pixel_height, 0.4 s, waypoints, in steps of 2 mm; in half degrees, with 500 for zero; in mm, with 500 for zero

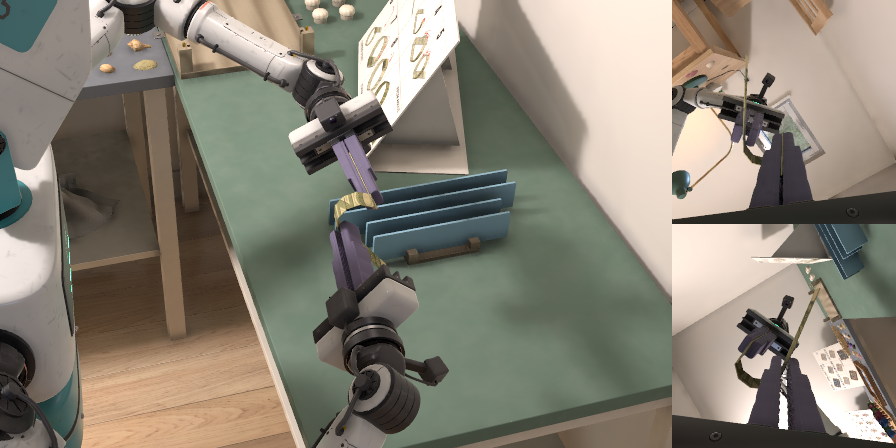R 34 905 1054, -16 -3 99, -61 79 -7, 8. L 65 874 1100, 26 -1 -96, 87 -43 24, 1. Camera 1970, 2 64 77, 100 -3 0

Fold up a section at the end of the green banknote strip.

R342236533494498527501 L370195547497500512499
